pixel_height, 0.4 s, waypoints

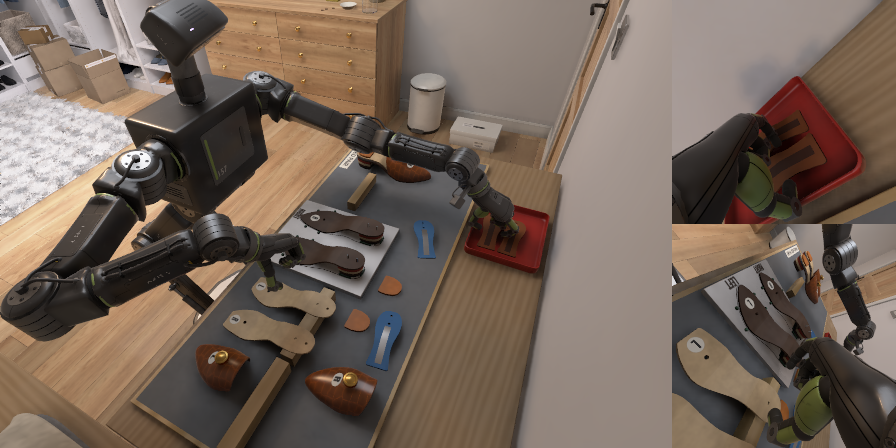R -132 652 533, 32 93 -17, 43 2 90, 37, tips 15 11 113, 15 83 114, 6 44 74, -10 40 66, -21 39 59. L 377 758 743, 6 99 8, -89 2 46, 31, tips 16 -16 107, 17 -77 108, 6 -45 63, -10 -43 56, -22 -41 51. Base. Camera 775, -3 69 72, 100 5 0

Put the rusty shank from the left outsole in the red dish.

R288274123t500501500i500500500m500500500r500500500l500500500 L489227040500500500499t501499500i500501500m500501505r500502503l501501503
